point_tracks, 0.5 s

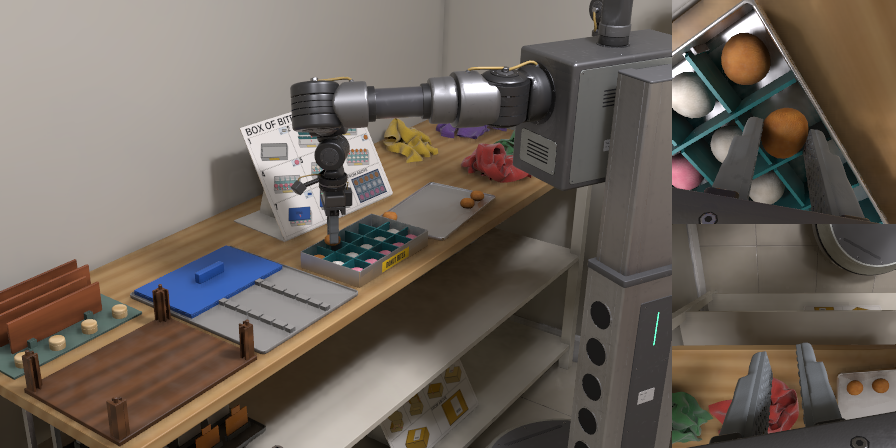R 683 -349 2440, 0 91 41, -42 37 -83, 20. L -7 25 2234, 1 91 41, -13 -40 91, 32. Camera 991, -1 -91 -41
0: (603.8, 42.4, 2.391)
1: (599.9, 86.3, 2.457)
2: (596.9, 90.2, 2.424)
10: (331.5, 186.6, 2.185)
11: (330.5, 229.1, 2.258)
12: (333.3, 238.1, 2.211)

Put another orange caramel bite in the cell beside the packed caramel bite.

0: (603.9, 42.4, 2.391)
1: (599.9, 86.3, 2.457)
2: (597.0, 90.2, 2.424)
10: (331.8, 190.8, 2.190)
11: (330.8, 233.2, 2.262)
12: (333.4, 242.1, 2.216)
